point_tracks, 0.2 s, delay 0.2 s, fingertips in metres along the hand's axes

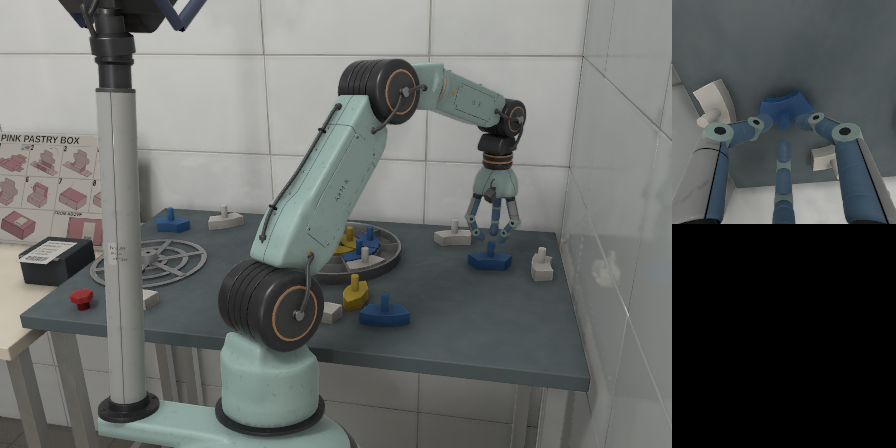R 332 20 1330, 2 93 37, -64 -27 72, 31, tips 0 -24 147, 20 12 146, -21 11 146. Base. Camera 600, -2 -93 -37
0: (495.1, 178.7, 1.285)
1: (501.1, 236.0, 1.311)
2: (481.5, 229.2, 1.348)
3 thumb: (0.000, -0.024, 0.147)
4 index: (0.020, 0.012, 0.146)
5 middle: (-0.021, 0.011, 0.146)
base: (0.000, 0.000, 0.000)

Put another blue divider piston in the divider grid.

0: (494.5, 186.8, 1.291)
1: (498.6, 243.0, 1.321)
2: (482.7, 237.3, 1.350)
3 thumb: (0.000, -0.019, 0.147)
4 index: (0.016, 0.010, 0.146)
5 middle: (-0.017, 0.009, 0.146)
